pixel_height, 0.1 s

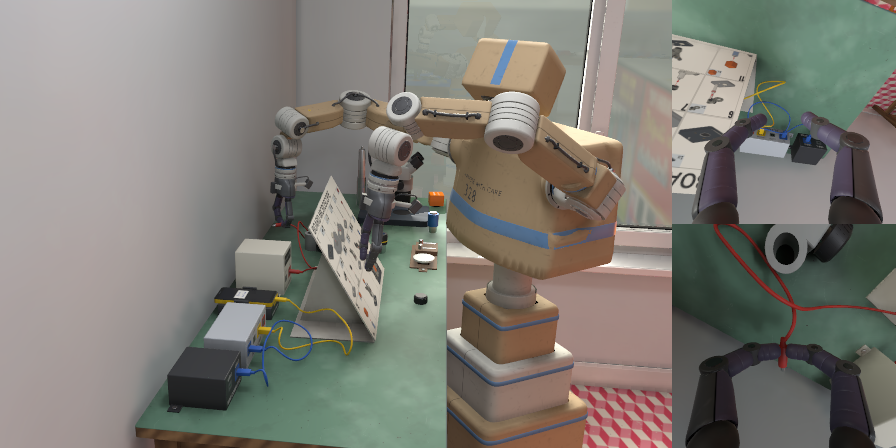R -144 703 2001, -5 100 -4, 44 -1 -90, 3, tips 0 -11 129, 0 9 130. L 69 554 1391, -17 98 -3, 15 0 -99, 40, tips 0 28 146, 0 -28 147. Base. Camera 785, 0 33 95, 100 -1 0

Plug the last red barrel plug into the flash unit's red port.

R287214127496522498497t500519486i500471475 L366257231500500500501t500500500i500500500 B500500500
